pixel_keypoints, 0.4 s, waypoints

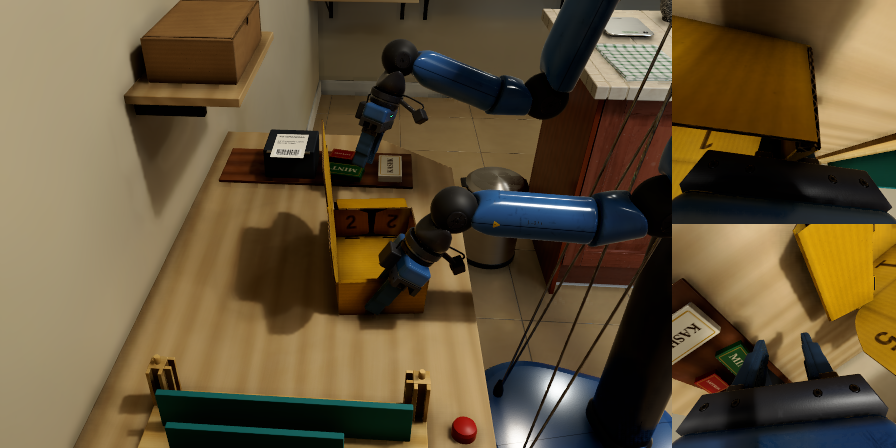R 60 -142 1329, -32 88 35, -34 24 -91, 47. L 67 136 1075, -54 71 45, 4 55 -83, 14. Base. Camera 755, 0 -82 -57

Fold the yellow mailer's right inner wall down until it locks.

R539340505520415496520422498 L578549504537628504536612501 B500500500
